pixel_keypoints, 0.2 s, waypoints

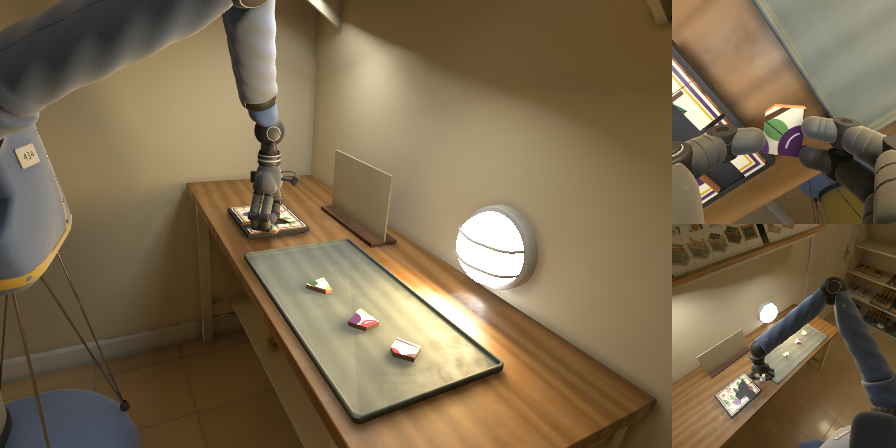R -189 7 1186, -7 93 37, -21 35 -91, 31, tips 0 -28 159, 15 25 160, -15 25 160. Base. Camera 519, 7 -93 -37

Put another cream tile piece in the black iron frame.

R429432540429488533428495545t500506498i500495499m500497498
